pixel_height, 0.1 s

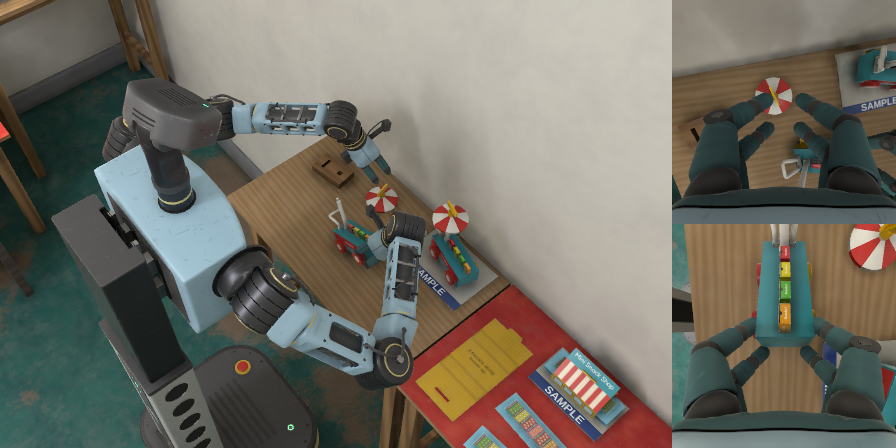R 70 1500 995, -27 90 35, 79 0 61, 49, tips 19 -31 130, 19 34 131, -19 27 131, -19 -25 130. L 79 1431 1186, 40 91 10, 44 -10 -89, 22, tips 19 19 131, 19 -19 131, -19 -19 131, -19 19 132. Base. Camera 1578, -1 81 58, 100 2 0

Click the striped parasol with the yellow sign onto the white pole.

R374249078500500500485t500531489i502453478m502460479r502539479 L379171127507476501499t500499500i500500500m500500500r500500500 B500500500
